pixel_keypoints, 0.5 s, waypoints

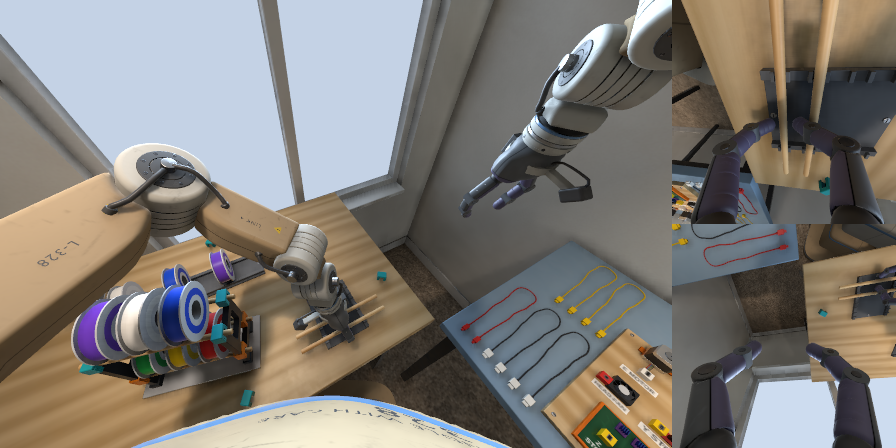R 282 -32 427, 1 53 85, -97 22 -13, 52, tips 0 -34 146, 0 34 147. L 21 258 567, 25 67 70, -45 -56 69, 20, tips 0 18 146, 0 -18 147. Base. Camera 1402, 0 -67 -74

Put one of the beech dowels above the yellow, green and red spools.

R691400498663467500628480498t500500500i500500500 L496623510503639512512664503t500502501i500500500 B500500500
